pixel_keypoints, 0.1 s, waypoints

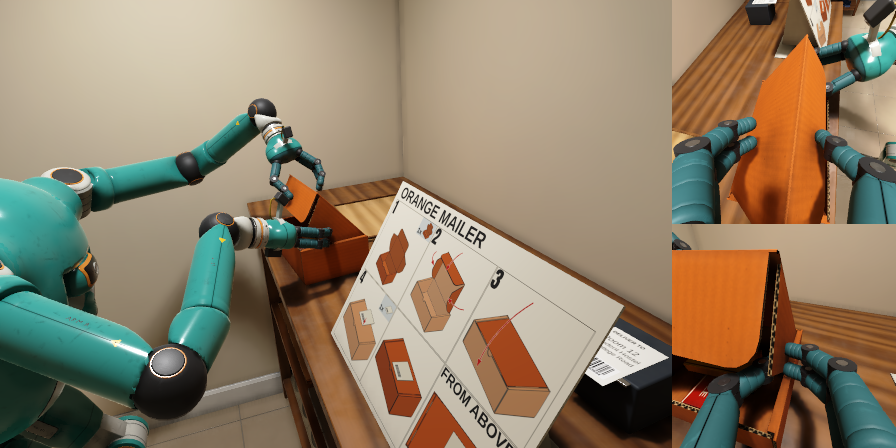R -27 25 952, 79 4 61, 60 17 -78, 0, tips 0 -9 145, 12 8 146, -12 6 144. L -75 -85 1057, 48 83 -28, -85 37 -37, 63, tips 0 43 146, 12 -38 146, -12 -38 147. Base. Camera 1333, -8 -93 -37

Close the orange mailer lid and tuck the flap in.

R438513499484514500489517500t500515492i500489496m500498499 L446388501455455503483439500t500498500i500503500m500503500
